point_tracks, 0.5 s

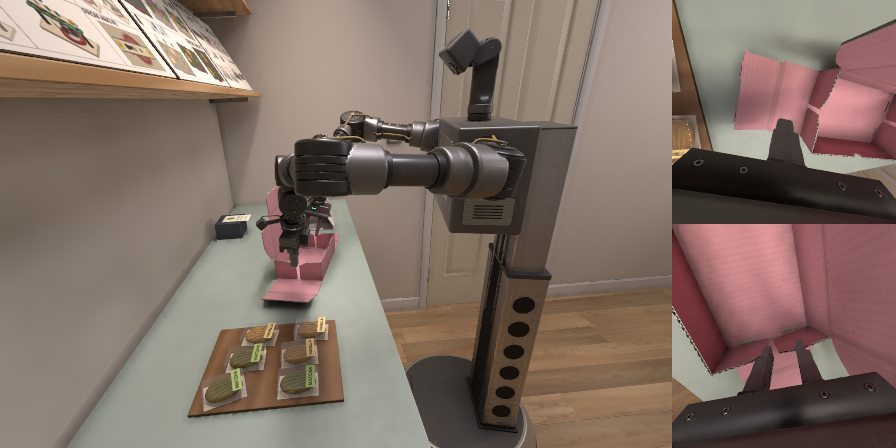R -94 29 1213, -17 90 40, -97 -23 9, 31. L -122 111 914, -4 84 54, 16 -53 83, 0. Base. Camera 552, -5 -93 -37
0: (315.3, 201.9, 1.165)
1: (317.1, 231.9, 1.211)
2: (304.5, 228.9, 1.216)
10: (292.1, 226.7, 0.848)
11: (294.4, 258.7, 0.922)
12: (292.5, 263.0, 0.905)
base: (0.000, 0.000, 0.000)

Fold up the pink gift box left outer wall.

0: (314.6, 204.4, 1.171)
1: (317.1, 234.2, 1.217)
2: (304.2, 231.4, 1.222)
10: (269.6, 262.7, 0.779)
11: (278.8, 294.7, 0.851)
12: (276.5, 300.1, 0.834)
